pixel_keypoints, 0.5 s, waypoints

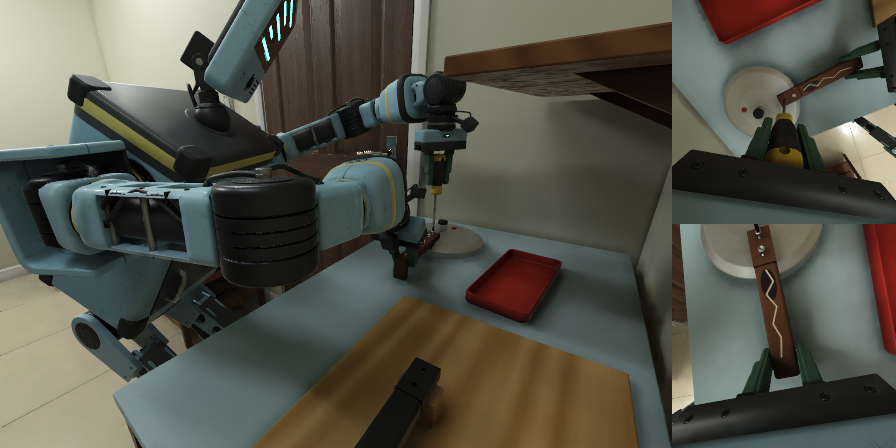R 156 79 682, 32 70 63, 79 18 -59, 32. L 253 -112 751, 4 94 35, -98 10 -17, 33. Base. Camera 349, -3 -94 -33

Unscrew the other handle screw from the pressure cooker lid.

R557494500563549487572551514 L603361505600436496599434508 B500500500
